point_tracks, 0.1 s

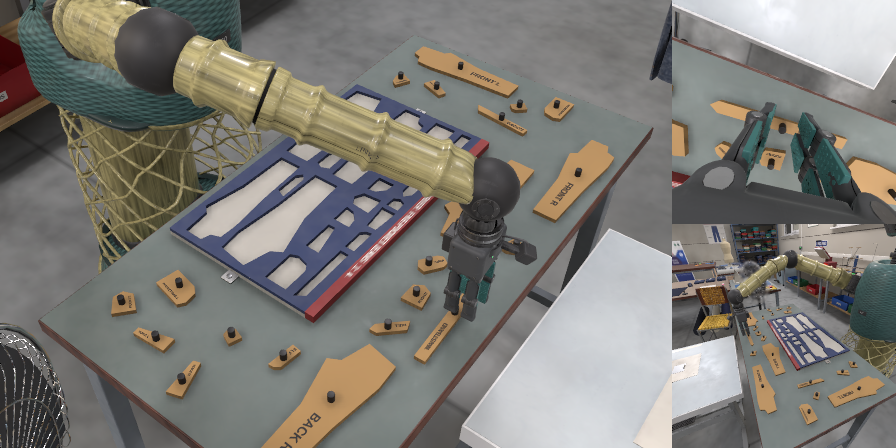R 206 115 1225, 0 70 71, -56 59 -58, 32. Base. Camera 996, -1 -71 -71
0: (476.1, 243.7, 1.140)
1: (473.8, 285.4, 1.240)
2: (458.4, 306.8, 1.210)
base: (0.000, 0.000, 0.000)

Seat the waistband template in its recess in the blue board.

0: (477.4, 246.2, 1.141)
1: (475.6, 288.2, 1.241)
2: (460.3, 309.5, 1.211)
